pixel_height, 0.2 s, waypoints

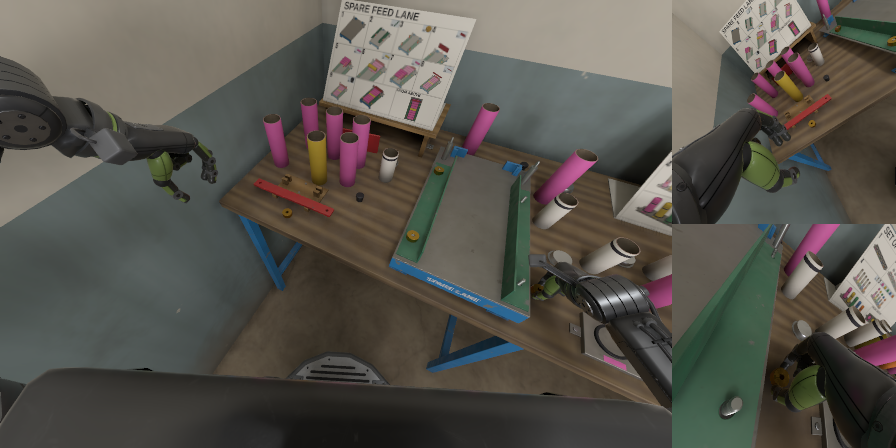R 502 593 218, 0 100 0, 68 0 74, 13, tips 15 28 124, 15 68 125, 7 44 70, -10 40 62, -21 39 57. L -251 323 312, 0 100 -1, -46 -1 -89, 40, tips 15 -19 124, 24 -74 125, 6 -74 125, -10 -40 66, -21 -39 59. Base. Head 3 55. Camera 612, 0 82 57, 100 0 0

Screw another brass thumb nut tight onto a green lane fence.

R544286039500499501487t501508498i501491498m500500497r500500497l500501498 L194184290500501500501t501500500i500499499m500500500r500500500l500500500 B500500500 E501497
